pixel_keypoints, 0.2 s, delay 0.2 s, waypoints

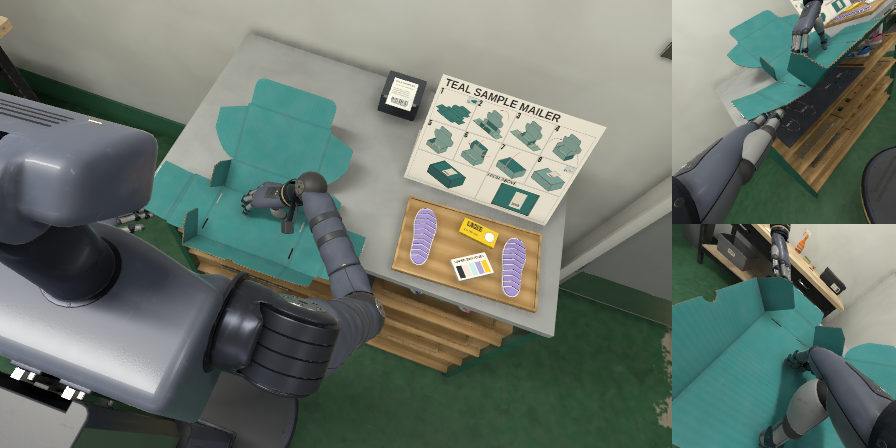R -182 -17 1144, -12 44 89, -95 -32 3, 96, tips 15 -10 123, 21 106 124, 4 106 126, -13 107 122, -28 104 102. L -539 48 1099, 11 52 85, -66 68 -32, 29, tips 55 -104 74, 27 -143 97, 5 -153 102, -18 -142 101, -39 -120 89. Base. Camera 1856, 10 -46 -88

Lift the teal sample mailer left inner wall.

R429459509450503507413484508t501502500i500500500m501493501r500499500l500500500 L258440464273496465296482461t500500500i500499500m499499499r500497496l499497496 B500500500
